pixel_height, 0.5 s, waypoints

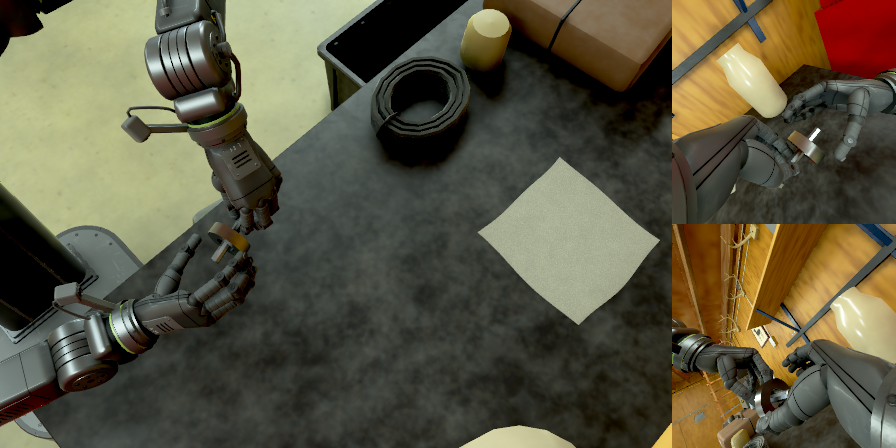R -140 711 281, 51 -2 86, 78 -42 -47, 69, tips 13 -2 105, 17 80 106, 4 80 106, -11 81 102, -23 79 90. L -113 711 327, -9 99 -7, -64 0 77, 7, tips 16 -31 104, 18 -53 107, 3 -49 105, -11 -44 103, -15 -31 83. Camera 919, 0 91 41, 100 0 0

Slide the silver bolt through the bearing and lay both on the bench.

R171291247500500500499t500500500i500500500m500500500r500500500l500502499 L254234184493500503493t500471485i500514496m500508496r501505498l500500500
